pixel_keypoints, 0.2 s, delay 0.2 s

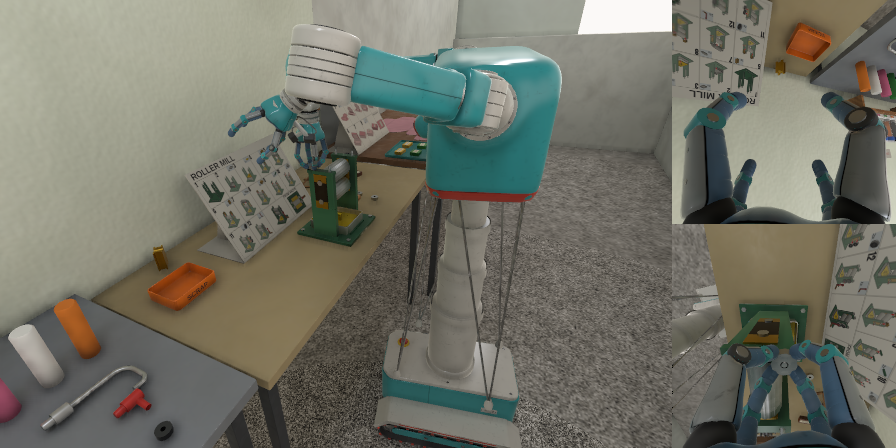R -70 -177 1078, 5 87 49, -31 -45 83, 21, tips 0 -17 122, 17 0 122, 0 17 122, -17 0 122. L -196 -196 853, -73 55 40, 41 82 -39, 103, tips 0 59 123, 59 0 123, 0 -58 124, -59 0 123. Base. Camera 619, -6 -87 -49

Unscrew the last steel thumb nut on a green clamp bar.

R472349500480410511471409488t500512494i483499491m500483491r516499492 L451322500425406499408346502t500500500i500500500m500500500r500500500
